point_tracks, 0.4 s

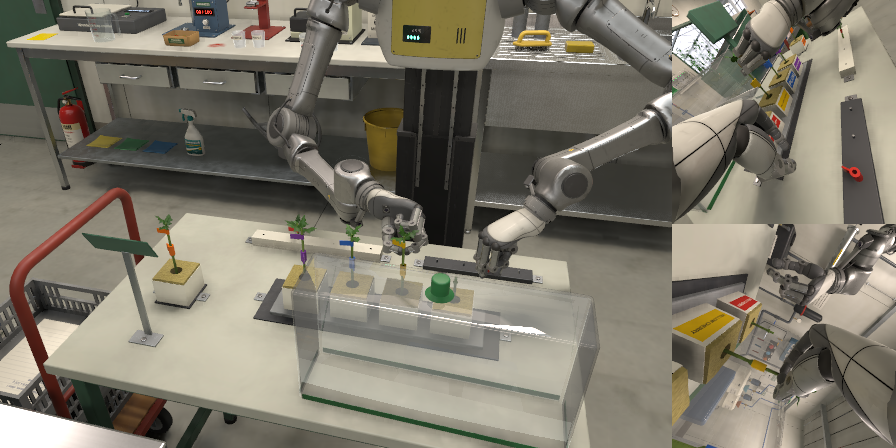R 126 52 1042, -8 67 -74, 99 -3 -14, 0, tips 19 44 122, 19 58 123, 7 49 69, -11 47 61. L 319 97 1147, -7 86 50, 94 -11 32, 7, tips 16 -33 135, 17 -67 136, 7 -47 80, -11 -43 71. Base. Camera 776, -3 -84 -54
0: (401.8, 209.1, 1.131)
1: (396.8, 251.0, 1.044)
2: (407.5, 250.8, 1.041)
3: (0.019, 0.044, 0.122)
4: (0.019, 0.058, 0.123)
5: (0.007, 0.049, 0.069)
6: (-0.011, 0.047, 0.061)
10: (502.6, 219.6, 1.087)
11: (495.1, 268.9, 1.152)
12: (483.9, 270.7, 1.143)
13: (0.016, -0.033, 0.135)
14: (0.017, -0.067, 0.136)
15: (0.007, -0.047, 0.080)
16: (-0.011, -0.043, 0.071)
base: (0.000, 0.000, 0.000)

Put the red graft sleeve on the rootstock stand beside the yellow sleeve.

0: (401.7, 214.1, 1.137)
1: (396.6, 256.2, 1.050)
2: (407.3, 256.0, 1.047)
3: (0.020, 0.052, 0.119)
4: (0.020, 0.052, 0.120)
5: (0.007, 0.048, 0.070)
10: (503.9, 210.0, 1.101)
11: (496.5, 259.4, 1.165)
12: (484.1, 259.4, 1.161)
13: (0.015, -0.034, 0.134)
14: (0.016, -0.068, 0.136)
15: (0.007, -0.047, 0.079)
